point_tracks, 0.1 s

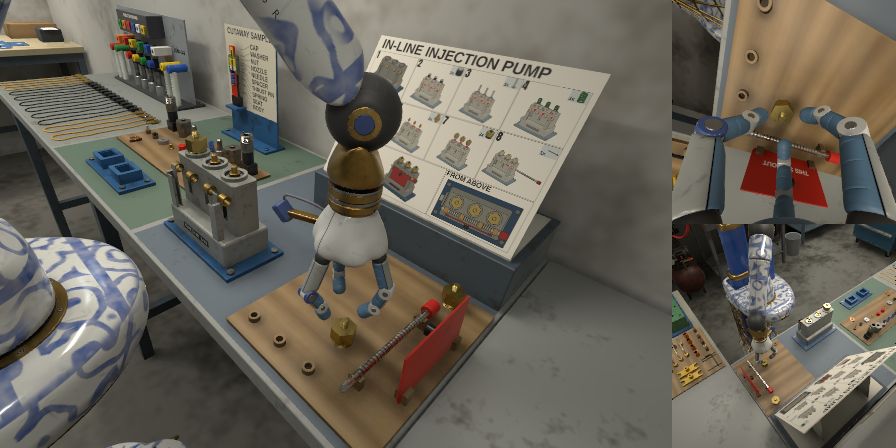R 9 103 498, -7 84 54, 79 -28 54, 42, tips 0 -29 146, 25 14 147, -25 15 147. Base. Camera 1237, 7 -84 -54
0: (350.0, 224.9, 0.433)
1: (322.8, 309.1, 0.481)
2: (359.4, 290.7, 0.515)
3: (0.000, -0.029, 0.146)
4: (0.025, 0.014, 0.147)
5: (-0.025, 0.015, 0.147)
base: (0.000, 0.000, 0.000)

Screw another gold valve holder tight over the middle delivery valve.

0: (353.7, 231.0, 0.432)
1: (327.4, 316.0, 0.479)
2: (362.3, 295.6, 0.514)
